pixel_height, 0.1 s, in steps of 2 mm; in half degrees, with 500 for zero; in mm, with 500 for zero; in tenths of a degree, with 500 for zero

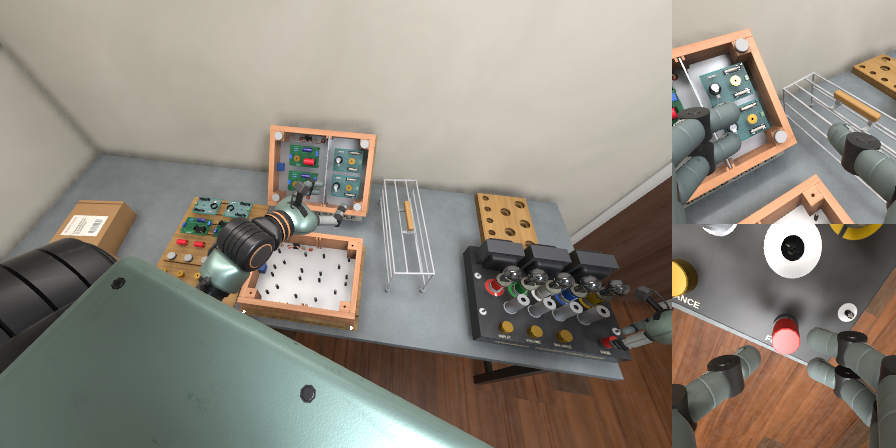R 669 681 139, 0 100 0, 93 0 36, 31, tips 0 -25 145, 12 23 146, -12 23 146. L -16 488 401, 57 38 73, 76 10 -64, 59, tips 0 39 146, 12 -37 147, -12 -37 147. Base. Camera 1609, 0 83 56, 100 0 0

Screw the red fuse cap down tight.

R626338466500444500501t500500500i500500500m500499500 L328197560500500500501t500500501i500500500m500500500 B500500500
